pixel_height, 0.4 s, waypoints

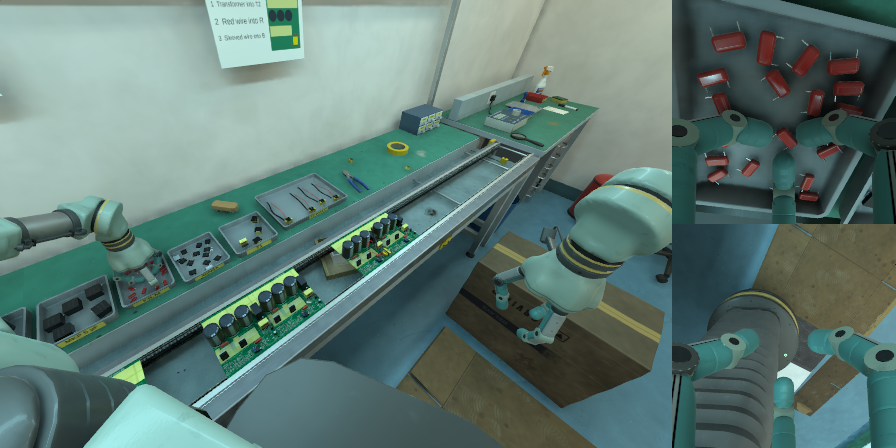R 333 407 217, 0 100 1, 65 0 -76, 44, tips 0 -31 146, 26 15 146, -26 15 147. L -509 613 423, 1 100 0, 14 0 99, 21, tips 0 19 132, 16 -9 133, -16 -9 133. Base. Head 22 42. Camera 686, 2 67 74, 100 -3 0

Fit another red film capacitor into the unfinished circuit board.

R521315280500500500501t500500500i500500500m499500500 L149279073500501501490t500494500i495503500m504503500 B500500500 E500500
